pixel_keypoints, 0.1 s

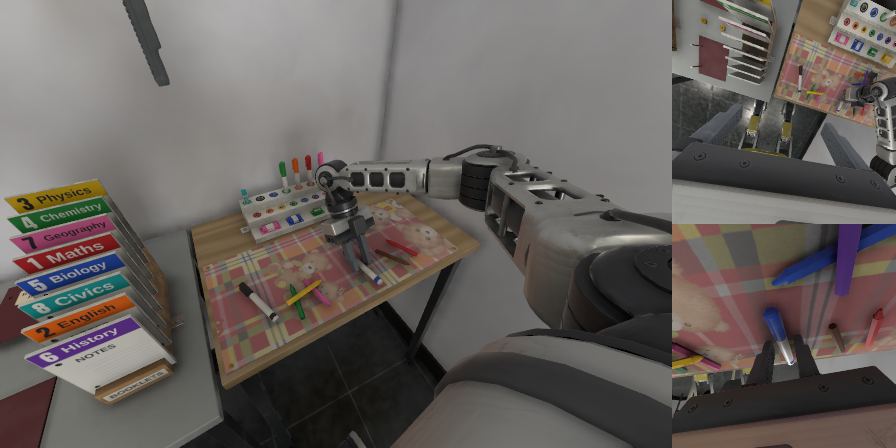R 57 88 584, 30 92 26, 79 -39 48, 28. L -220 -124 210, 0 77 64, 81 -37 45, 110. Base. Head -36 40. Camera 459, 0 -77 -64

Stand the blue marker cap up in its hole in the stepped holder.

R508484500518558507527549493 L115064500 B500500500 E500499
